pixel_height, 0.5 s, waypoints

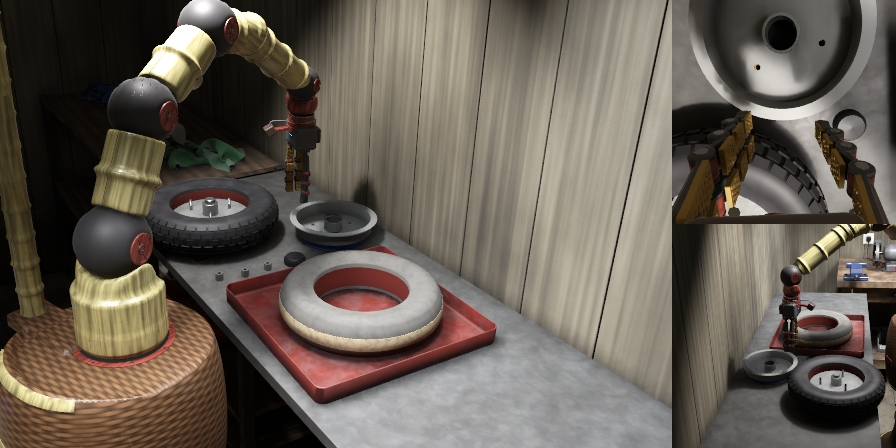R -76 698 1717, -3 100 4, 38 5 -92, 62. Base. Camera 849, 1 42 91, 100 -3 0

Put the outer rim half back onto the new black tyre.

R330190132497484497500
